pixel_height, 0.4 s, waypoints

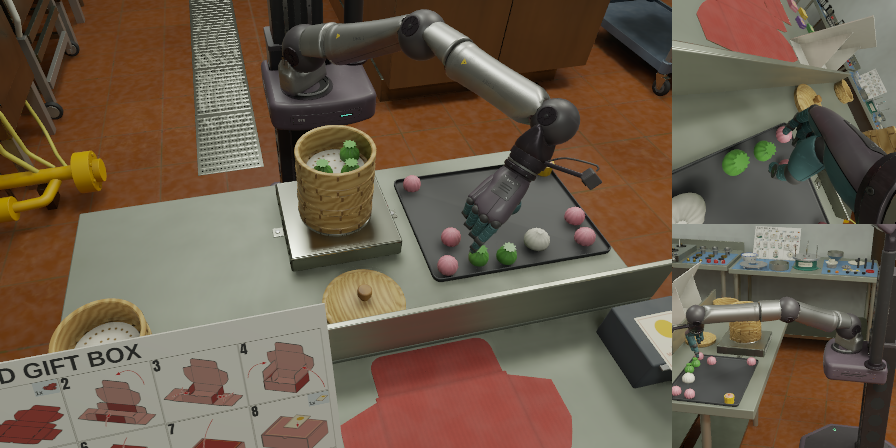R 274 704 636, -11 99 9, -68 -1 -74, 33, tips 15 14 124, 15 80 125, 7 43 74, -10 40 66, -21 39 59. Base. Camera 775, 0 72 69, 100 0 0

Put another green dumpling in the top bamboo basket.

R479252027500500500499t500500500i500500500m500500500r500500500l500500500 B500500500
